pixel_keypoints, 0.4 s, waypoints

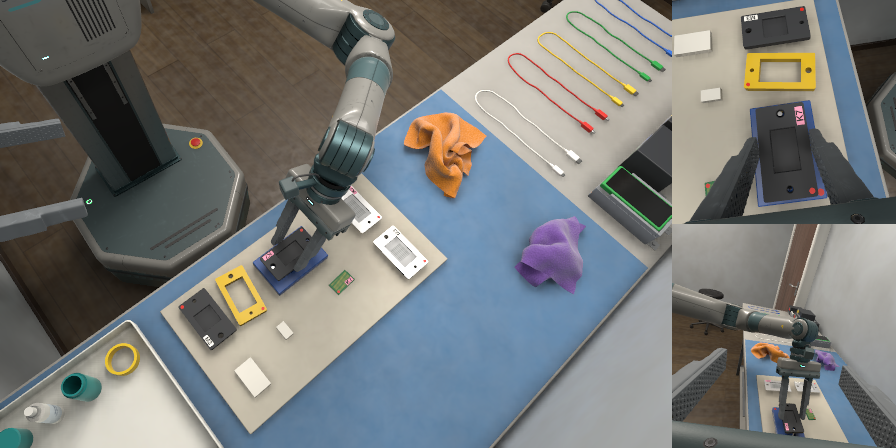R -335 -70 578, 87 -27 42, 46 76 -46, 128. L -87 51 886, -40 64 66, -66 -70 28, 58. Camera 894, 7 -42 -90

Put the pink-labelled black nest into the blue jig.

R124449500217354500240481500 L476485522442525519465565521
